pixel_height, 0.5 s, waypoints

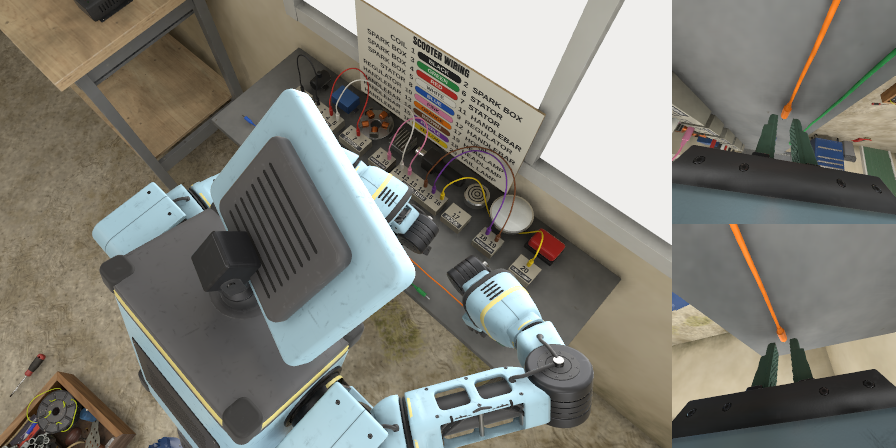R 280 1157 219, 45 76 -46, 71 0 70, 18. L -6 1159 515, -45 76 46, -72 0 -70, 19. Base. Camera 1189, -9 91 41, 100 10 0

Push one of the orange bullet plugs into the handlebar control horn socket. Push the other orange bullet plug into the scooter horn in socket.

R502337015500500500499 L375226014500501500499 B500500500
